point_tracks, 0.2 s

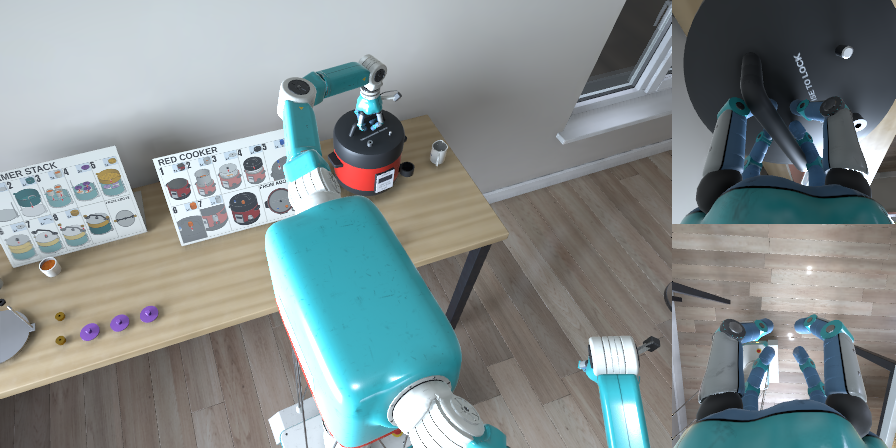R 566 315 1039, 40 40 82, -32 90 -28, 36, tips 0 -25 123, 24 0 123, 0 25 123, -25 0 123. L 106 -324 1628, 1 60 80, 79 49 -37, 21, tips 0 18 121, 19 0 121, 0 -16 120, -18 0 121. Base. Camera 1356, -1 -59 -80
0: (609.4, 364.1, 0.941)
1: (608.7, 360.7, 1.047)
2: (604.3, 387.2, 1.031)
3: (0.000, -0.025, 0.123)
4: (0.024, 0.000, 0.123)
5: (0.000, 0.025, 0.123)
6: (-0.025, 0.000, 0.123)
10: (369.1, 94.4, 1.532)
11: (372.4, 126.6, 1.620)
12: (362.2, 121.4, 1.635)
13: (0.000, 0.018, 0.121)
14: (0.019, 0.000, 0.121)
15: (0.000, -0.016, 0.120)
16: (-0.018, 0.000, 0.121)
base: (0.000, 0.000, 0.000)

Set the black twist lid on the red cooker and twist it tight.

0: (609.3, 364.0, 0.941)
1: (608.6, 360.6, 1.047)
2: (604.2, 387.2, 1.031)
4: (0.025, 0.000, 0.123)
10: (370.0, 95.8, 1.534)
11: (373.3, 128.9, 1.620)
12: (362.4, 121.7, 1.641)
13: (0.000, 0.022, 0.122)
14: (0.021, 0.000, 0.122)
15: (0.000, -0.020, 0.121)
16: (-0.020, 0.000, 0.121)
base: (0.000, 0.000, -0.001)
